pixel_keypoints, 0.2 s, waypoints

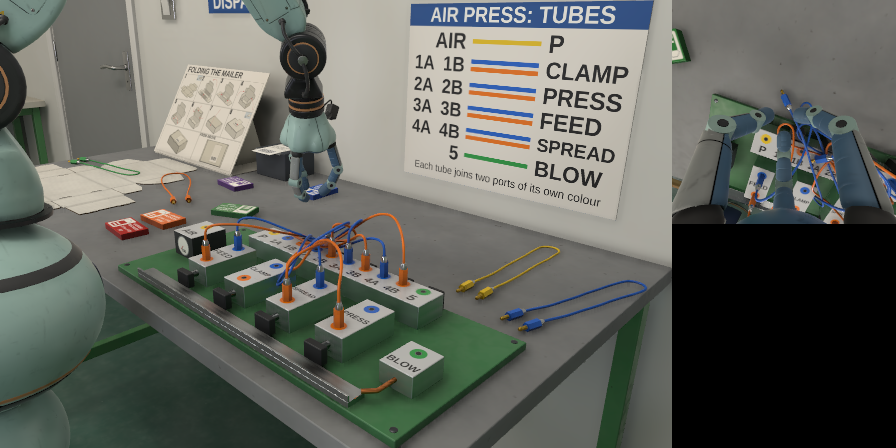R -46 -64 1059, 2 83 56, 54 46 -70, 27, tips 0 -22 147, 18 10 147, -19 11 147. Base. Camera 406, 0 -94 -34

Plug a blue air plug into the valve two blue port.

R472362502469442506480462499t500500501i501501500m500500500 B500500500
